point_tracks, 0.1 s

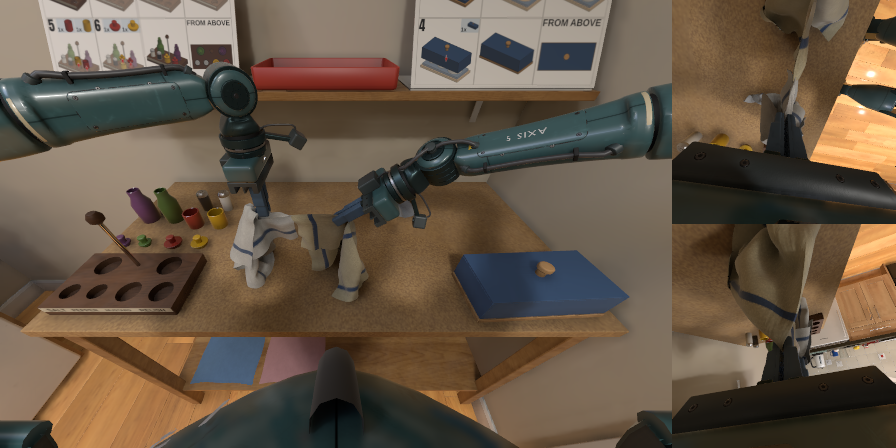R 8 -12 465, -77 43 47, -10 65 -75, 2. L -145 -31 451, 1 75 67, -1 67 -75, 3. Base. Head 0 41. Camera 511, 0 -75 -66
0: (390.1, 188.3, 0.409)
1: (339.2, 213.7, 0.474)
2: (338.3, 220.6, 0.457)
10: (246.5, 150.5, 0.371)
11: (261.3, 211.4, 0.442)
12: (264.1, 204.3, 0.460)
base: (0.000, 0.000, 0.000)
head: (0.001, 0.722)

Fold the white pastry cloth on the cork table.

0: (385.2, 191.3, 0.399)
1: (335.6, 213.1, 0.473)
2: (333.0, 220.6, 0.455)
10: (245.5, 150.3, 0.371)
11: (259.9, 210.7, 0.444)
12: (262.4, 204.6, 0.459)
